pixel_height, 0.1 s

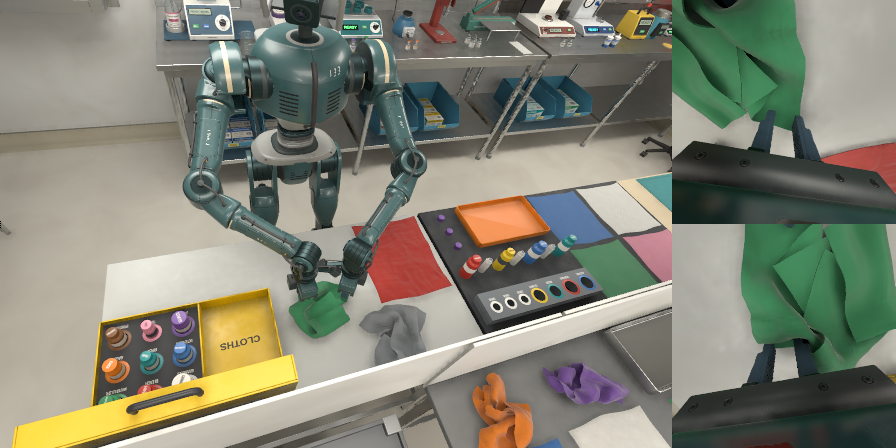R 17 943 482, -1 100 0, 34 0 -94, 26. L 150 942 507, 0 100 1, 26 -1 97, 25. Base. Camera 961, 10 77 63, 99 -13 0

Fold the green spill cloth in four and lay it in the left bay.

R301294015 L345289017 B500500500
